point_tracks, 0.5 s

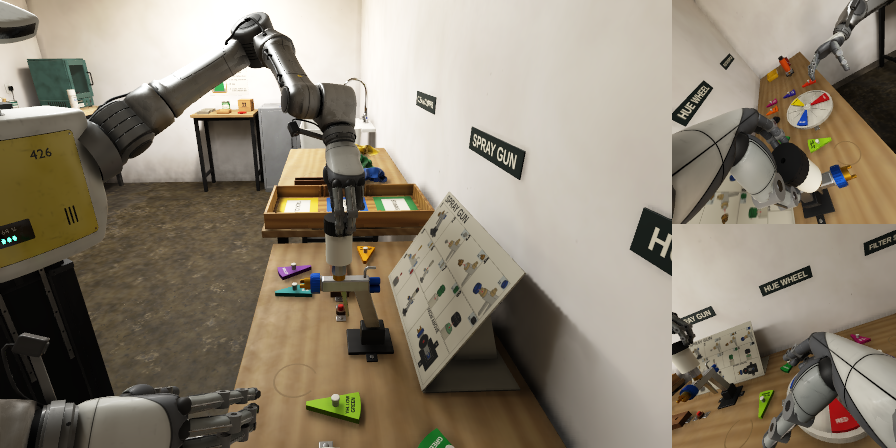R -163 219 491, 34 18 92, 94 0 -35, 104, tips 9 -10 133, 25 112 135, 7 113 135, -11 113 131. L 6 -8 749, 0 92 40, -23 -39 89, 66, tips 12 -10 134, 25 -92 136, 7 -92 135, -11 -43 71. Base. Camera 596, -1 -92 -40
0: (128.8, 422.1, 0.380)
1: (169.6, 386.6, 0.513)
2: (249.0, 401.8, 0.469)
3: (0.009, -0.010, 0.133)
4: (0.025, 0.112, 0.135)
5: (0.007, 0.113, 0.135)
6: (-0.011, 0.113, 0.131)
10: (338.2, 158.5, 0.701)
11: (333.1, 210.9, 0.787)
12: (343.5, 227.8, 0.711)
13: (0.012, -0.010, 0.134)
14: (0.025, -0.092, 0.136)
15: (0.007, -0.092, 0.135)
16: (-0.011, -0.043, 0.071)
base: (0.000, 0.000, 0.000)

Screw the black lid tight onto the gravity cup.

0: (128.5, 422.9, 0.380)
1: (169.5, 387.3, 0.512)
2: (248.9, 402.6, 0.469)
10: (337.1, 158.5, 0.699)
11: (322.1, 213.1, 0.776)
12: (353.5, 225.4, 0.720)
